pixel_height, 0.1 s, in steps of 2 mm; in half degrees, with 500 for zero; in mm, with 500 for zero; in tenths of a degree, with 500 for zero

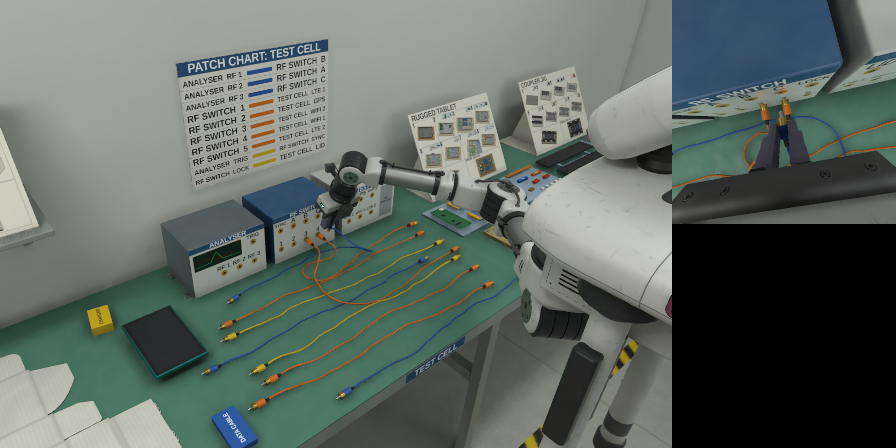R -7 754 1230, -27 91 33, 78 0 63, 13. Base. Camera 1666, 1 52 85, 100 -2 0

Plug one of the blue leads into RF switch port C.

R327222456500500500488 B500500500
